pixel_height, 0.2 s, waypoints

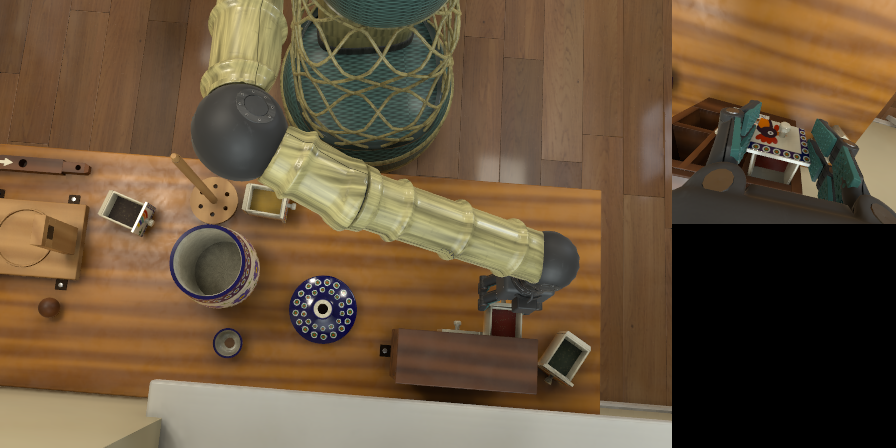R 310 1132 60, -1 98 -18, 100 0 -9, 67. Base. Camera 1291, 0 99 17, 100 0 0

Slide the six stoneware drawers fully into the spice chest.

R504313159500500500490 B500500500
